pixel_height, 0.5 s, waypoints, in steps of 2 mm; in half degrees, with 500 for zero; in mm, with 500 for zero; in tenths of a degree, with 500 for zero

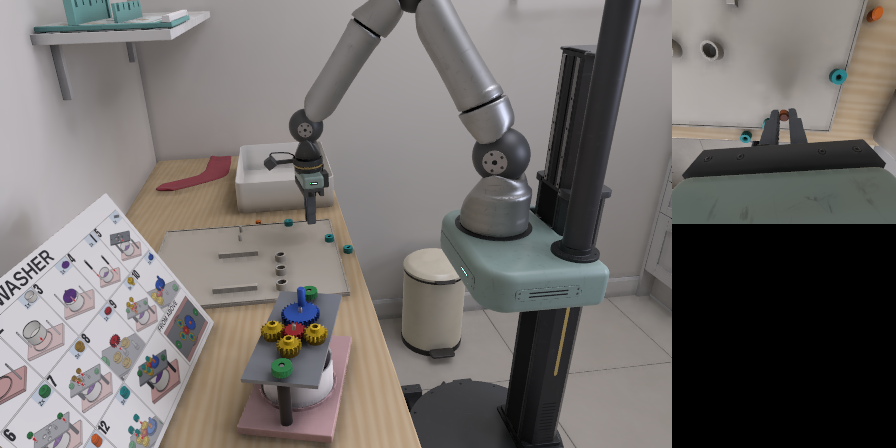R -75 510 1134, 0 100 0, -26 0 97, 13. Base. Camera 1372, -1 42 91, 100 3 0

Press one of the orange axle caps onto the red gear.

R305225461500486500487 B500500500
